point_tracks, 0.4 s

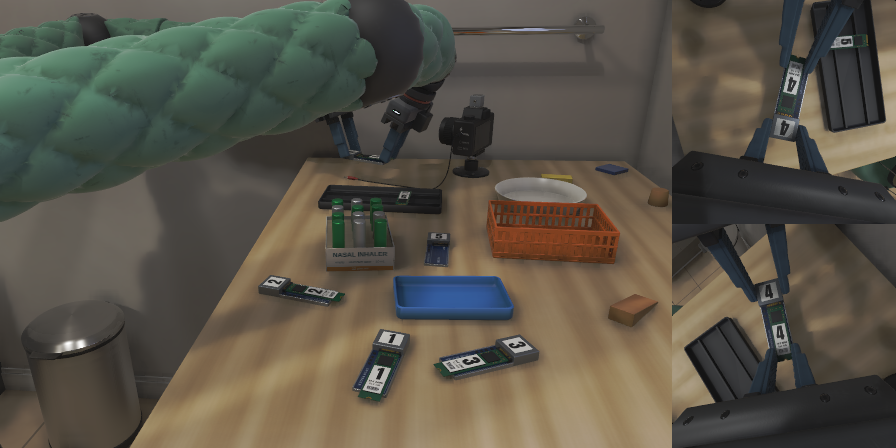R 109 -143 1136, -32 77 55, 55 -32 77, 21. L 28 -158 1182, 29 94 18, -54 32 -78, 34. Base. Camera 359, -2 -93 -37
0: (411.8, 100.2, 1.071)
1: (383.7, 155.2, 1.120)
2: (393.2, 150.7, 1.152)
10: (331.6, 92.5, 1.160)
11: (341.6, 151.0, 1.161)
12: (354.9, 145.4, 1.203)
base: (0.000, 0.000, 0.000)

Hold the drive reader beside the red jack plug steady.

0: (415.5, 101.2, 1.066)
1: (388.8, 154.8, 1.125)
2: (393.4, 152.6, 1.140)
10: (332.3, 92.7, 1.158)
11: (347.3, 149.3, 1.172)
12: (352.3, 147.2, 1.187)
